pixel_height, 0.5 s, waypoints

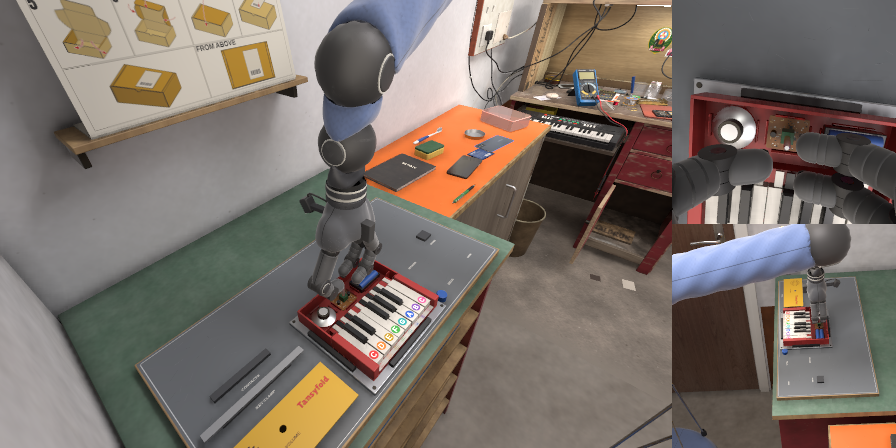R -4 447 414, -4 100 -2, 62 4 78, 15, tips 0 -20 158, 15 18 160, -15 18 160. Camera 524, -3 60 80, 100 4 0

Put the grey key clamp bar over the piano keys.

R321303079503562496500t500500500i500499500m500500500
